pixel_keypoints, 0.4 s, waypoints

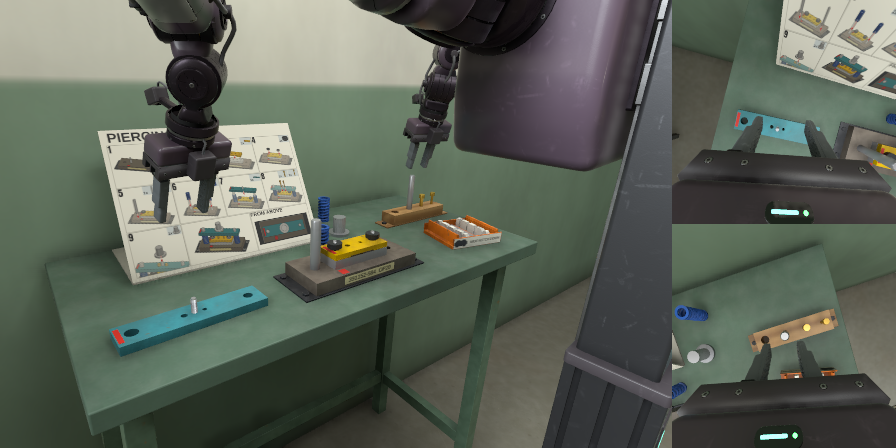R 218 -164 1149, -17 80 58, 91 -11 40, 36. L -237 -24 660, -29 79 54, 68 -23 70, 60. Base. Camera 391, 4 -94 -34

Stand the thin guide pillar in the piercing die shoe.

R592349505570411506587410504 L354370500369467500321484499 B499500500
